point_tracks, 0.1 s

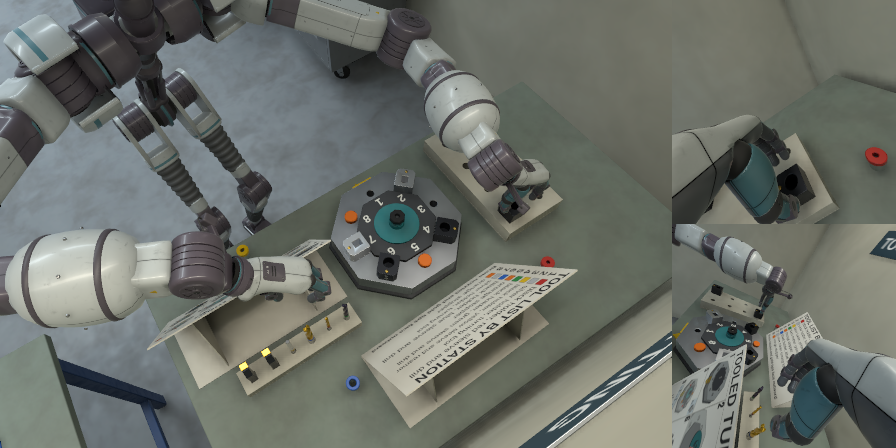R -81 134 923, 7 46 88, 99 -12 -2, 46, tips 21 25 153, 34 91 155, 9 91 155. L 453 -62 1178, 8 45 89, -85 50 -18, 58, tips 21 -18 153, 34 -97 155, 9 -97 154. Base. Camera 1164, -7 -46 -89
0: (282.9, 268.5, 0.817)
1: (276.7, 293.7, 0.923)
2: (310.3, 290.0, 0.922)
3: (0.021, 0.025, 0.153)
4: (0.034, 0.091, 0.155)
5: (0.009, 0.091, 0.155)
10: (531.0, 171.6, 1.071)
11: (505.0, 206.0, 1.171)
12: (529.5, 190.4, 1.184)
13: (0.021, -0.018, 0.153)
14: (0.034, -0.097, 0.155)
15: (0.009, -0.097, 0.154)
base: (0.000, 0.000, 0.000)

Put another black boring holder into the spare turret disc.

0: (283.0, 268.5, 0.817)
1: (276.8, 293.7, 0.923)
2: (310.4, 289.9, 0.922)
3: (0.021, 0.024, 0.153)
4: (0.034, 0.092, 0.155)
10: (530.6, 172.3, 1.074)
11: (504.6, 206.6, 1.173)
12: (529.2, 190.9, 1.187)
